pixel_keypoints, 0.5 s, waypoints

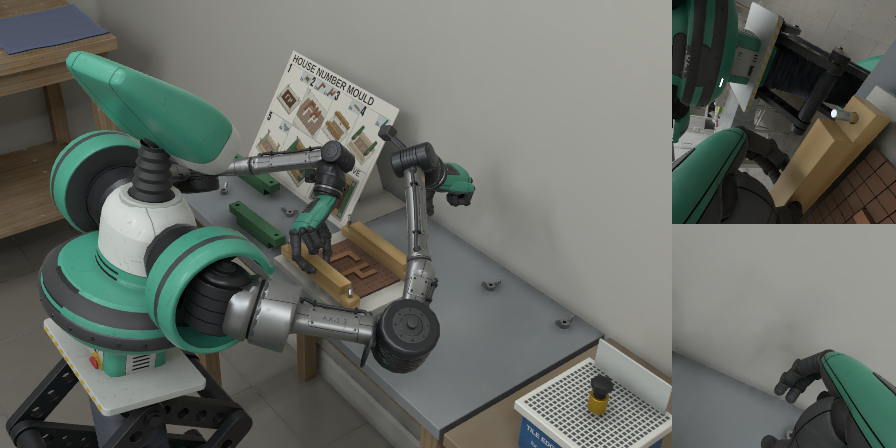R 208 -39 1700, -3 64 77, 83 -42 38, 42, tips 15 18 124, 24 75 126, 6 75 125, -10 40 66, -21 39 60. L -36 81 1754, 27 95 13, 82 -30 49, 23, tips 15 -29 124, 23 -66 125, 6 -66 125, -10 -42 56, -22 -41 51. Base. Camera 1089, 0 -84 -55

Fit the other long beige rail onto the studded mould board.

R612405500591479499617458501t500499500i500500500m500500500r500500500l500500500 L464483504487563502476570506t500498499i500501500m500501500r500500500l500500500 B500500500
